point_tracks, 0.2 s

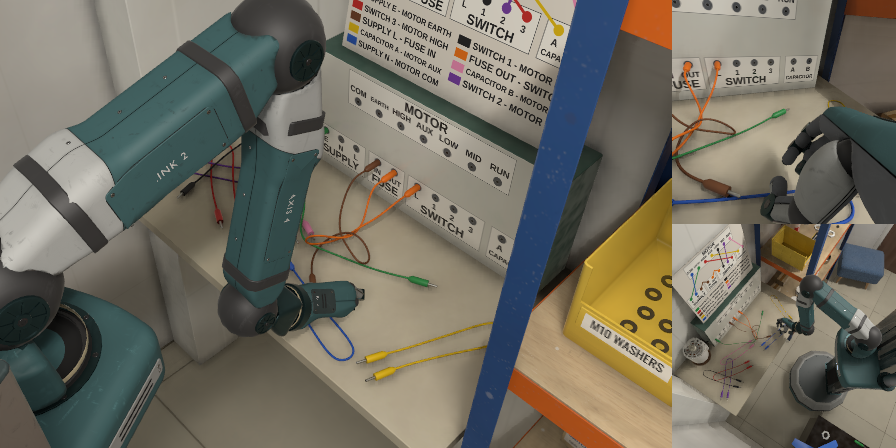R -13 119 1136, -6 17 98, 100 -6 7, 8, tips 18 30 106, 18 64 108, 6 43 74. Base. Camera 1717, 1 -72 -70
0: (331.0, 293.3, 1.018)
1: (317.7, 299.6, 1.135)
2: (335.6, 298.4, 1.137)
3: (0.018, 0.030, 0.106)
4: (0.018, 0.064, 0.108)
5: (0.006, 0.043, 0.074)
base: (0.000, 0.000, 0.000)

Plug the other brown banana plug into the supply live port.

0: (329.1, 289.3, 1.029)
1: (313.5, 293.1, 1.146)
2: (333.0, 292.3, 1.149)
3: (0.018, 0.028, 0.106)
4: (0.018, 0.066, 0.108)
